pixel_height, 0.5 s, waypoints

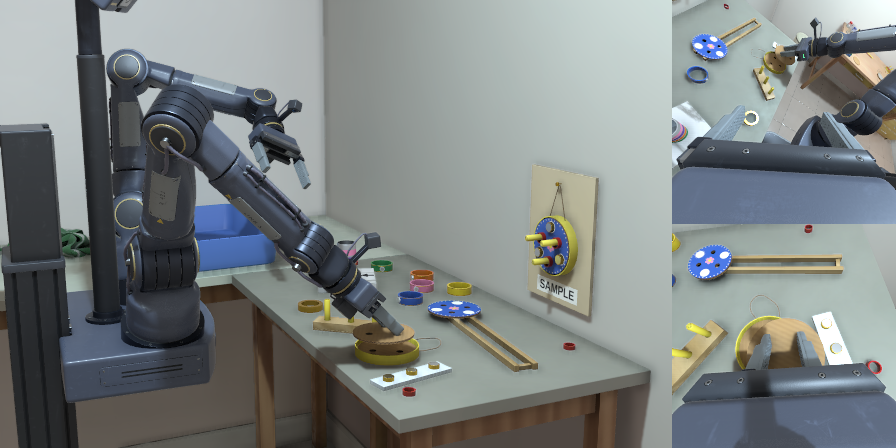R 93 510 1503, 64 72 28, 39 0 -92, 37. L -113 291 1879, 30 60 -74, -69 -40 -60, 110. Base. Camera 579, 0 21 98, 100 1 0

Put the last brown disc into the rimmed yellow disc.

R391326055500500500495 L285173289500500500500 B500500500
